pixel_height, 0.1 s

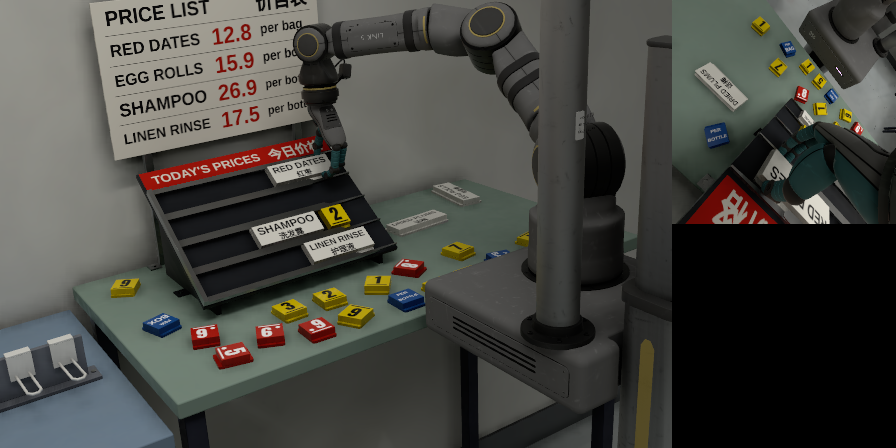R -51 417 1480, -32 84 44, 44 55 -71, 34, tips 13 16 104, 18 62 105, 3 63 106. Base. Camera 574, -2 34 94, 100 7 0

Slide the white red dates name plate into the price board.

R316163156500500500485t501520495i499486497m500491498 B500500500
